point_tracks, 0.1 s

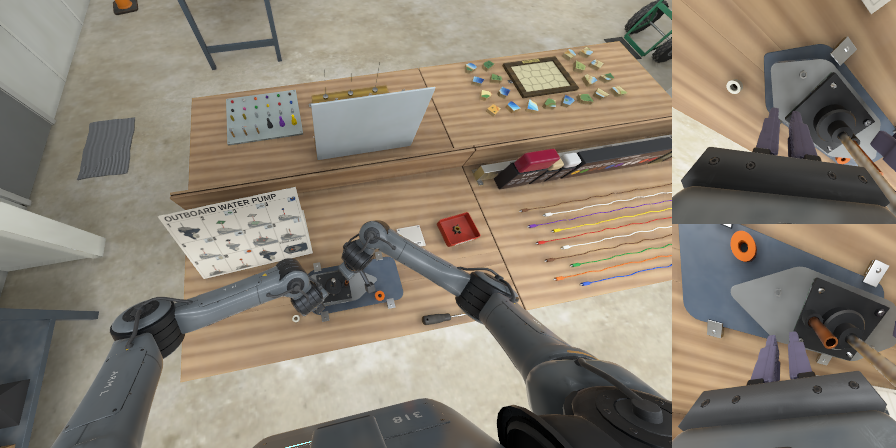R 57 166 863, -1 38 92, -77 58 -25, 17. L -72 260 826, 2 34 94, 75 -63 21, 17. Base. Head -12 69. Camera 966, 0 -36 -93
0: (353.8, 261.9, 0.752)
1: (354.9, 266.6, 0.868)
2: (346.9, 273.2, 0.858)
10: (309.7, 297.8, 0.713)
11: (317.9, 295.8, 0.830)
12: (309.5, 303.4, 0.822)
base: (0.000, 0.000, 0.000)
head: (-0.202, 1.200)

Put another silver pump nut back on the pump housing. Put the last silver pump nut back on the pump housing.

0: (359.3, 261.5, 0.752)
1: (358.0, 264.3, 0.870)
2: (354.0, 273.8, 0.857)
10: (304.2, 298.1, 0.713)
11: (310.9, 295.0, 0.831)
12: (306.4, 305.7, 0.819)
